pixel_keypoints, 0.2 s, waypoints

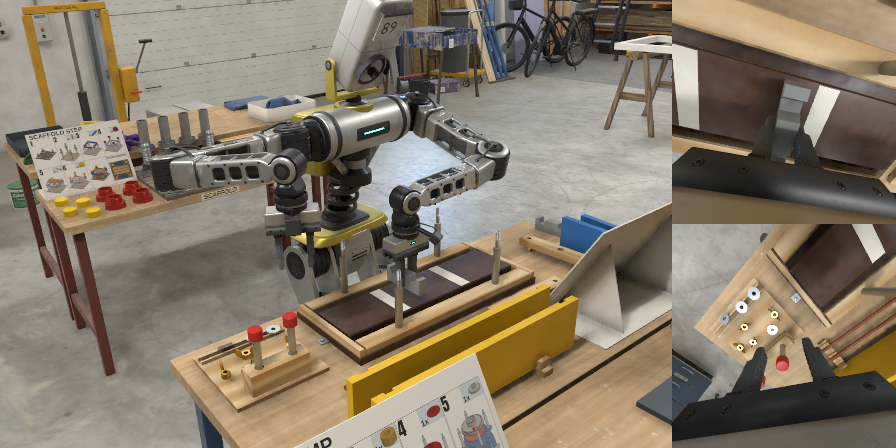R -84 79 1301, 5 92 38, 99 -8 7, 50. L 174 136 1531, 5 92 39, -80 27 -54, 24. Base. Camera 1604, -5 -92 -39

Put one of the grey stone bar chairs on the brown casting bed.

R455475500443556500476552500 L555524487553593491560589482 B500500500
